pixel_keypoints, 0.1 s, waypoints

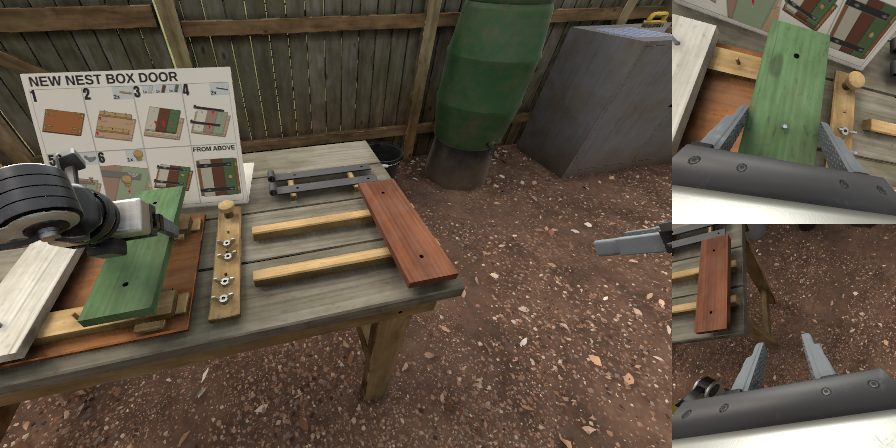R 378 24 380, -19 19 96, 95 -21 23, 46. L -333 20 494, -14 21 97, 97 -16 17, 89. Base. Head 12 42. Camera 434, 0 -74 -67

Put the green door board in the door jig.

R896502499767536499802519499 L264502519339515512278530516 B500500500 E498497
